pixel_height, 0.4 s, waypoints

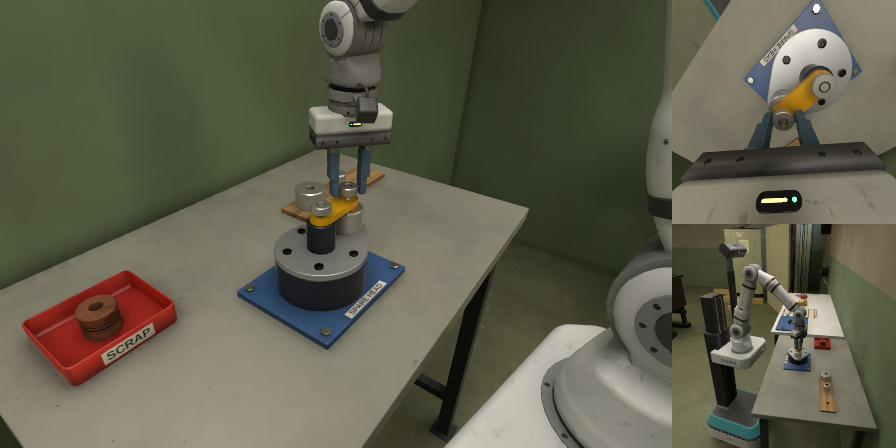R 23 275 570, 0 100 1, -96 0 -27, 33. Base. Camera 432, 1 52 86, 100 -2 0

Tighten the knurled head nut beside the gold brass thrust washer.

R347186156500494500491 B500500500
